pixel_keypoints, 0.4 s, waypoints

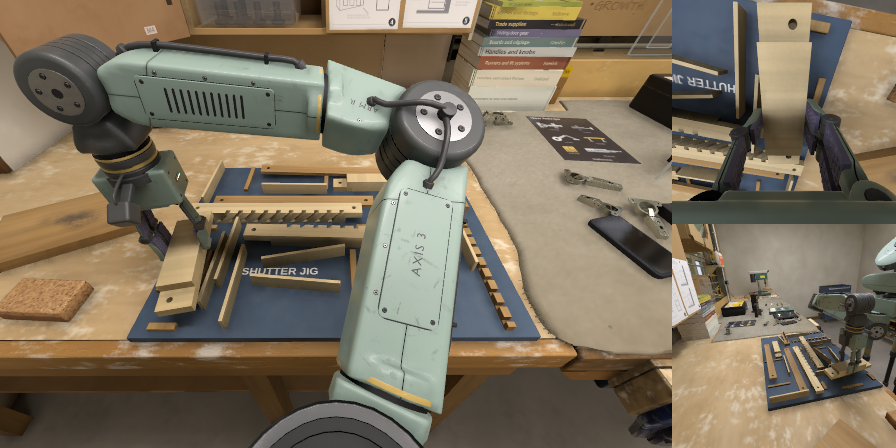R -245 28 460, 5 70 71, -99 15 -8, 49. Base. Head 0 44. Camera 431, 0 -72 -69

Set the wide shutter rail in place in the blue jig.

R309455571362535549329537566 B500500500 E500500
